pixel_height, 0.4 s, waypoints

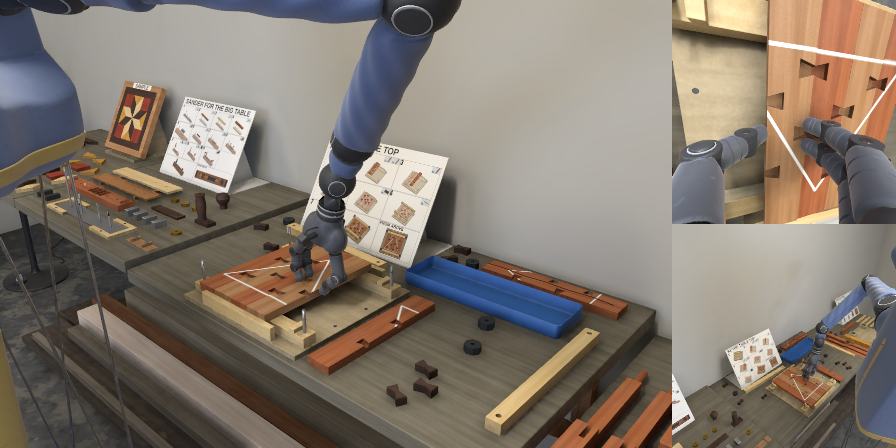R -61 655 1295, -21 96 20, -69 -29 67, 43, tips 0 -32 176, 15 34 179, -15 34 179. Base. Camera 724, -1 37 93, 100 2 0

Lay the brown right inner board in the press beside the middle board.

R315279069500500500509t500495500i500505500m500505500
